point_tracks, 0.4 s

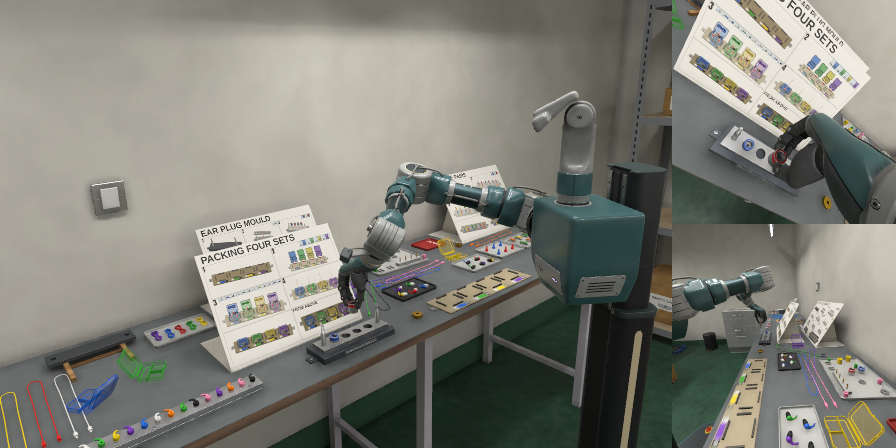R 42 196 1245, 2 96 29, -60 -21 77, 15, tips 14 30 124, 24 60 126, 6 60 125, -11 43 56, -22 41 51. Base. Camera 668, -5 -96 -27
0: (351.1, 256.0, 1.211)
1: (356.2, 302.9, 1.232)
2: (347.4, 298.2, 1.259)
3: (0.014, 0.030, 0.124)
4: (0.024, 0.060, 0.126)
5: (0.006, 0.060, 0.125)
6: (-0.011, 0.043, 0.056)
7: (-0.022, 0.041, 0.051)
base: (0.000, 0.000, 0.000)

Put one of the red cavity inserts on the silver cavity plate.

0: (344.7, 277.9, 1.249)
1: (346.9, 322.0, 1.275)
2: (342.1, 319.1, 1.291)
3: (0.016, 0.046, 0.119)
4: (0.022, 0.049, 0.122)
5: (0.005, 0.053, 0.122)
6: (-0.011, 0.043, 0.055)
7: (-0.021, 0.041, 0.052)
base: (0.000, 0.000, -0.001)
